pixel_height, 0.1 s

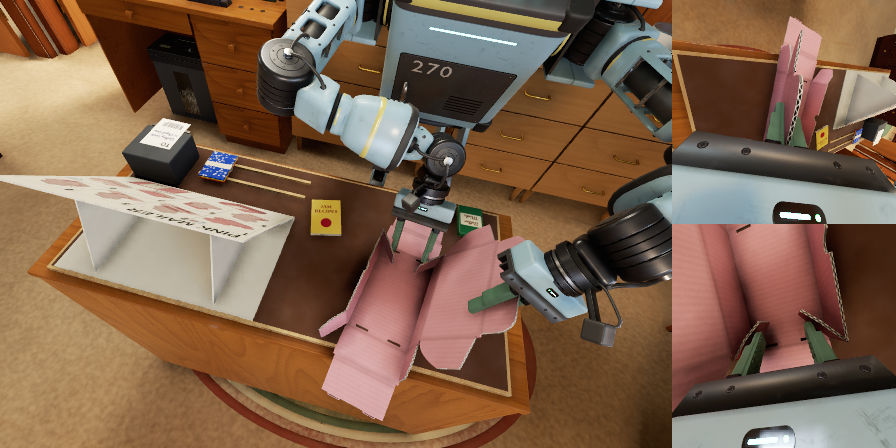R 198 569 353, -11 89 -44, -90 11 43, 55. L 255 460 187, -53 85 -5, -80 -47 37, 3. Base. Camera 625, 6 81 59, 100 -7 0

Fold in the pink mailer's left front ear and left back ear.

R407253055502500498500 L476310157499500498498 B500500500
